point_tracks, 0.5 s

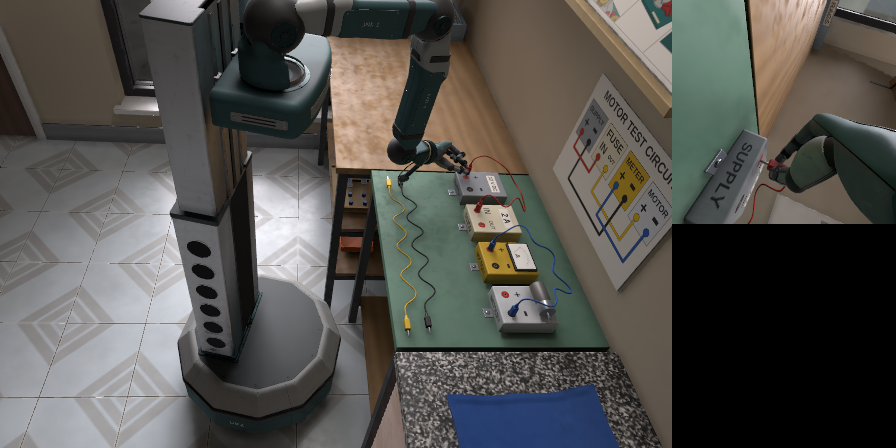R 371 -159 1419, 83 52 19, 31 -72 63, 0, tips 15 35 124, 16 56 125, 6 44 63. Base. Camera 1762, 8 -68 -73
0: (431.4, 144.2, 1.396)
1: (464.3, 169.6, 1.412)
2: (465.3, 165.0, 1.425)
3: (0.015, 0.035, 0.124)
4: (0.016, 0.056, 0.125)
5: (0.006, 0.044, 0.063)
base: (0.000, 0.000, 0.000)

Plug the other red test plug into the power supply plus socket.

0: (429.8, 149.4, 1.410)
1: (462.5, 174.4, 1.426)
2: (463.5, 169.8, 1.439)
3: (0.021, 0.065, 0.110)
4: (0.022, 0.027, 0.110)
5: (0.006, 0.045, 0.063)
